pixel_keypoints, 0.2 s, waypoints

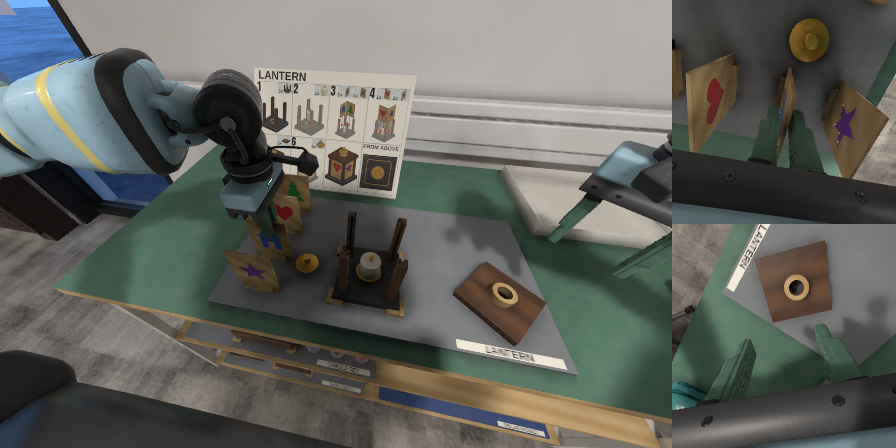R 331 32 291, 0 69 72, -60 -58 55, 60. L -123 6 419, 0 69 73, -19 72 -67, 11. Base. Head 10 46. Camera 410, 0 -69 -73

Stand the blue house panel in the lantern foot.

R856416501793567500717508500 L416421500431509509436497491 B500500500
